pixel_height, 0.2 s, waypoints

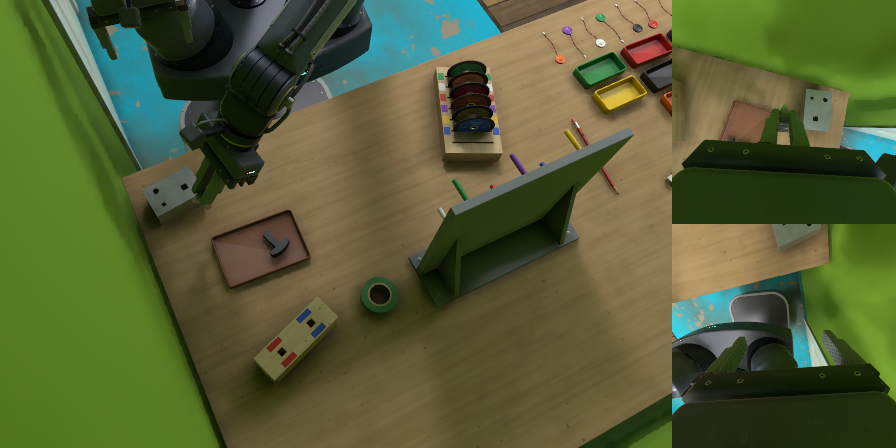R -260 742 626, 0 100 0, -95 0 -32, 110. L -166 818 400, -45 83 -33, -59 0 81, 14. Camera 946, 5 92 39, 100 -5 0

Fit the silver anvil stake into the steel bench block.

R149041204500500500500 L186175121499503501486
